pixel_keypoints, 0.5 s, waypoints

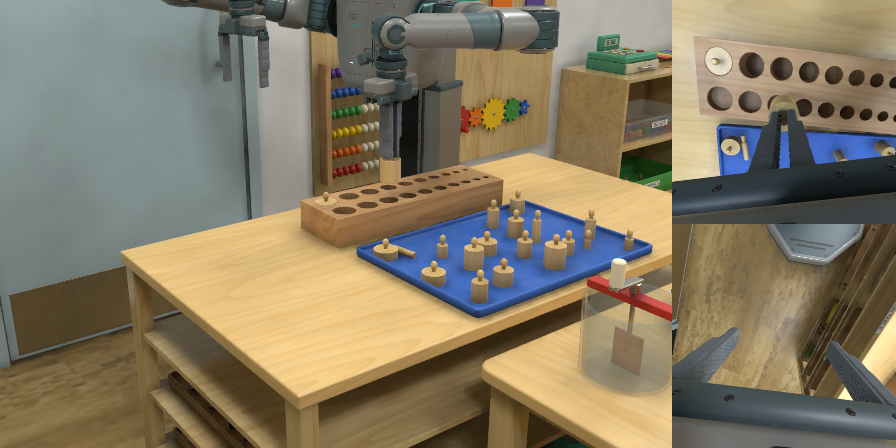R -236 -377 2179, 1 93 36, 76 22 -62, 128. L 119 -156 1819, 2 93 36, 67 -28 69, 11. Base. Camera 1432, -1 -94 -35

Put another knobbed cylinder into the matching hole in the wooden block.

R407214500390279500429289500 L511317510514396508509398512 B500500500
